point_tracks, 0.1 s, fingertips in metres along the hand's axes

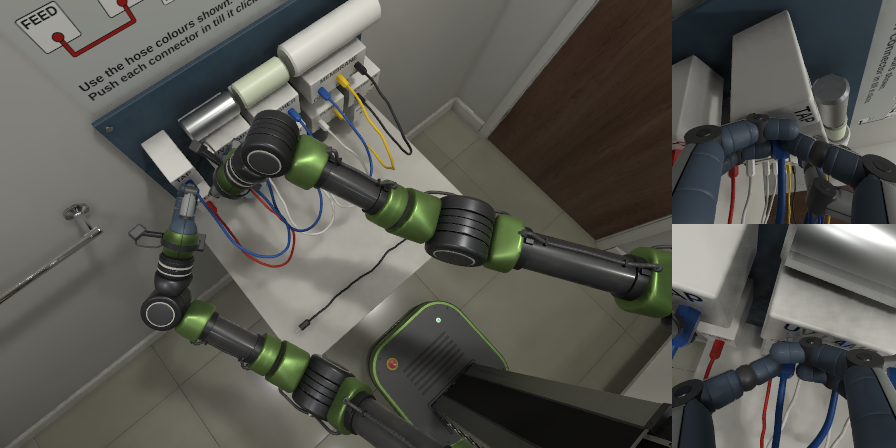R -219 -120 729, -39 -29 88, 52 -85 -5, 0, tips 0 -10 127, 12 -2 126, -12 17 132. L -285 -78 713, 0 -92 40, 45 -36 -82, 0, tips 0 7 126, 12 2 125, -12 -16 131. Base. Camera 991, 2 -29 -96
0: (235.0, 173.1, 0.624)
1: (223.7, 167.4, 0.730)
2: (228.8, 158.8, 0.729)
3 thumb: (0.000, -0.010, 0.127)
4 index: (0.012, -0.002, 0.126)
5 middle: (-0.012, 0.017, 0.132)
10: (179.5, 240.3, 0.665)
11: (190.5, 180.8, 0.705)
12: (189.2, 185.3, 0.721)
13 thumb: (0.000, 0.007, 0.126)
14 index: (0.012, 0.002, 0.125)
15 middle: (-0.012, -0.016, 0.131)
base: (0.000, 0.000, 0.000)

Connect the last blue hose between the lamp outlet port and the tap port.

0: (241.7, 181.9, 0.632)
1: (224.9, 172.4, 0.732)
2: (233.1, 159.4, 0.730)
3 thumb: (0.000, -0.015, 0.128)
4 index: (0.012, 0.010, 0.128)
5 middle: (-0.012, 0.020, 0.131)
10: (177.9, 237.4, 0.669)
11: (188.4, 178.3, 0.709)
12: (187.2, 182.9, 0.725)
13 thumb: (0.000, -0.008, 0.115)
14 index: (0.012, 0.006, 0.123)
15 middle: (-0.012, 0.003, 0.122)
